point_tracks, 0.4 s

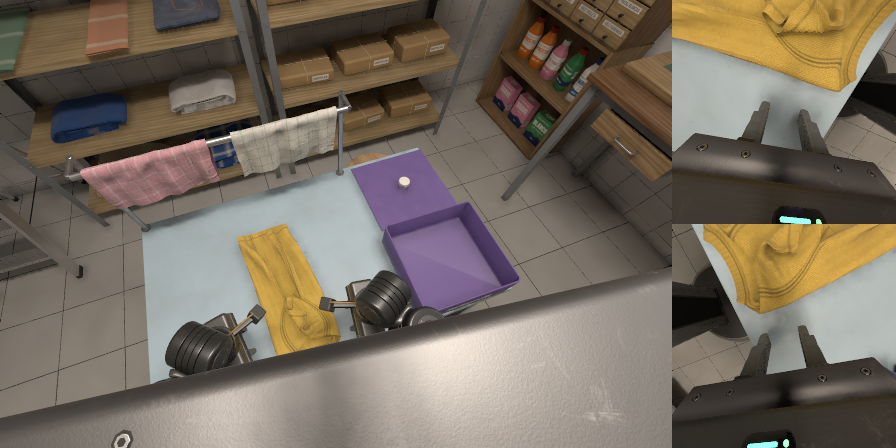R 38 213 705, -21 41 89, -22 -90 37, 40. L -200 260 675, 6 30 95, 48 83 -29, 40. Base. Head -12 60. Camera 788, 0 -50 -87
0: (367.1, 306.4, 0.598)
1: (354.7, 328.6, 0.694)
2: (348.6, 302.4, 0.716)
10: (222.4, 345.0, 0.561)
11: (250.2, 353.5, 0.667)
12: (239.4, 328.0, 0.684)
base: (0.000, 0.000, 0.000)
head: (-0.209, 1.047)

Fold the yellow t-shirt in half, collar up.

0: (370.2, 304.8, 0.601)
1: (358.8, 327.8, 0.696)
2: (350.0, 302.4, 0.718)
10: (224.2, 358.8, 0.554)
11: (252.9, 367.4, 0.656)
12: (245.4, 339.5, 0.677)
head: (-0.212, 1.046)
